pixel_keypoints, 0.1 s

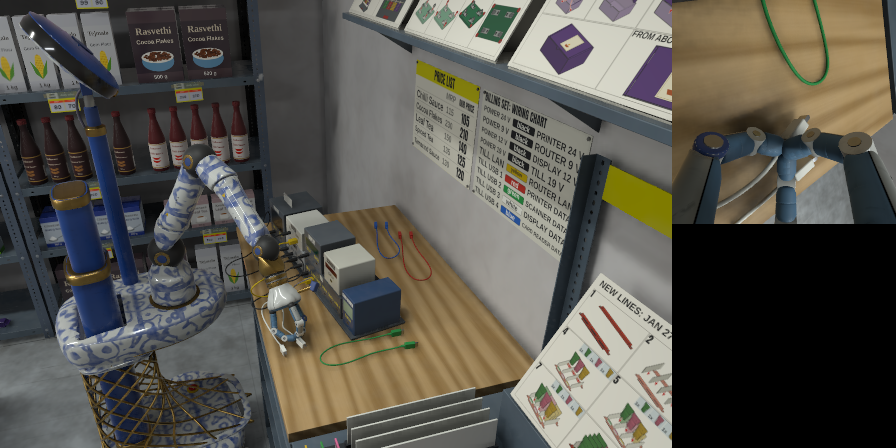R -102 303 1406, 34 94 -6, -50 12 -86, 0, tips 0 -8 133, 6 3 130, -7 7 134. Base. Camera 1790, -2 -89 -46

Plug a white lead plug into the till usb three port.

R445609506462672500460674505t500509494i495497496m510491491 B500500500
